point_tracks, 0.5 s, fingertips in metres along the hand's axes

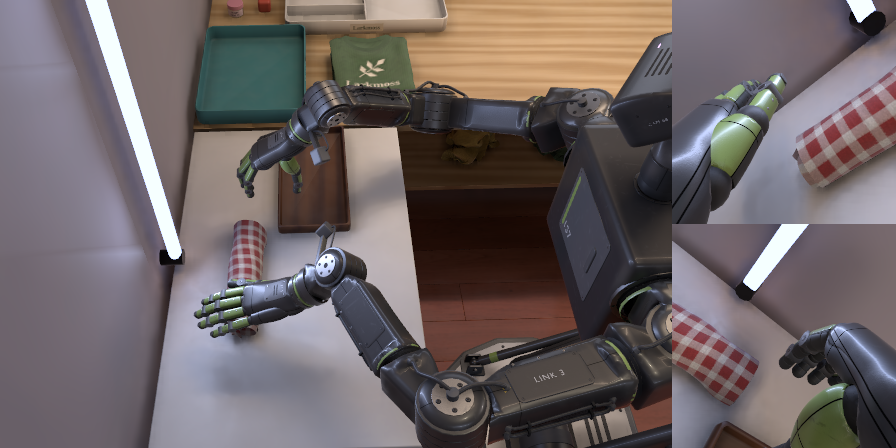R -121 -68 1293, -2 64 77, -100 4 -6, 74, tips 15 2 125, 21 91 125, 4 91 125, -13 91 121, -28 93 108. L -135 171 1184, -21 62 75, 98 12 16, 30, tips 56 -104 74, 27 -144 96, 4 -153 102, -18 -145 98, -40 -123 85. Base. Camera 1085, 0 -63 -78
0: (268.9, 142.6, 1.200)
1: (296.6, 186.8, 1.296)
2: (247.9, 188.7, 1.290)
3 thumb: (0.015, 0.002, 0.125)
4 index: (0.021, 0.091, 0.125)
5 middle: (0.004, 0.091, 0.125)
6 ring: (-0.013, 0.091, 0.121)
7 little: (-0.028, 0.093, 0.108)
10: (267.3, 282.2, 1.093)
11: (272.5, 321.3, 1.188)
12: (244.5, 318.4, 1.179)
13 thumb: (0.056, -0.104, 0.074)
14 index: (0.027, -0.144, 0.096)
15 middle: (0.004, -0.153, 0.102)
16 ring: (-0.018, -0.145, 0.098)
17 little: (-0.040, -0.123, 0.085)
base: (0.000, 0.000, 0.000)

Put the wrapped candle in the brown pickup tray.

0: (246.4, 202.4, 1.156)
1: (274.9, 245.7, 1.250)
2: (224.7, 244.1, 1.247)
7 little: (-0.027, 0.093, 0.108)
10: (307.5, 326.6, 0.950)
11: (310.6, 367.2, 1.044)
12: (278.7, 364.4, 1.036)
13 thumb: (0.056, -0.104, 0.075)
14 index: (0.027, -0.144, 0.097)
16 ring: (-0.018, -0.144, 0.098)
